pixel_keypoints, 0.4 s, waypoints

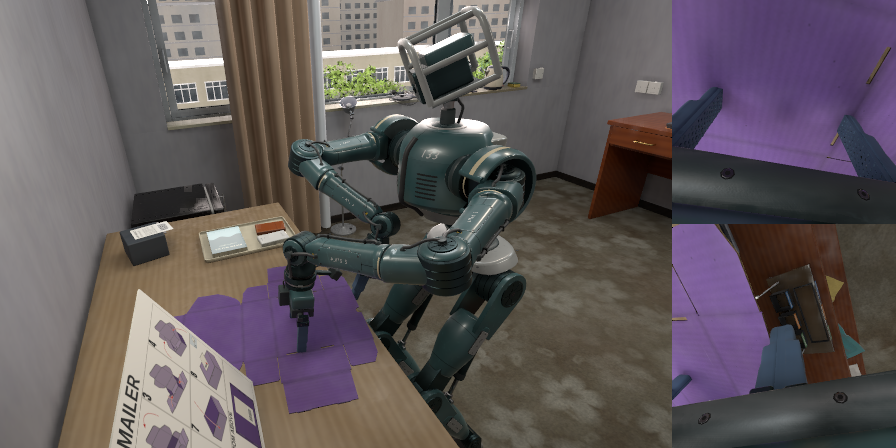R 50 186 1093, -35 88 32, 91 23 35, 0. L -88 240 944, -8 91 41, 23 41 -88, 110. Base. Camera 1437, -4 -90 -43

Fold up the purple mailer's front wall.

R530529483511588484517589484 L463597507466693504457635509 B500500500
